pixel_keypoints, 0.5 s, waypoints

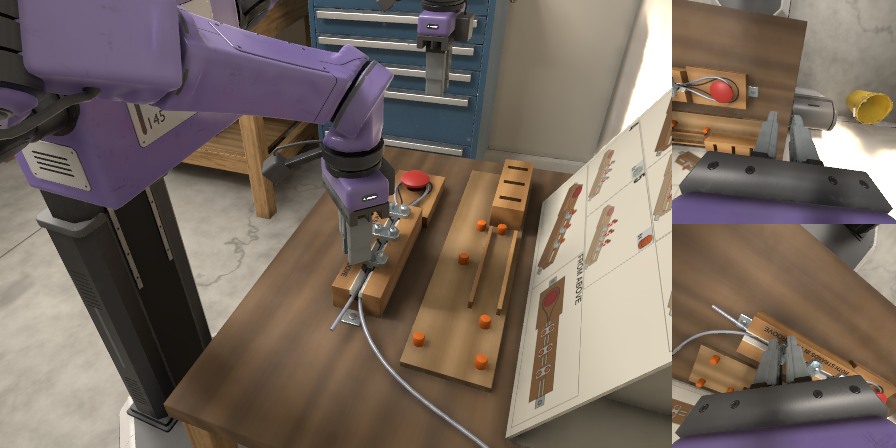R 26 30 643, 5 80 60, -34 -55 76, 12. L 169 -232 839, 5 80 60, 43 -56 71, 20. Base. Camera 472, -5 -80 -60

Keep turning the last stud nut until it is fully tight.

R519405516516530526528521503 L605179501 B500500499
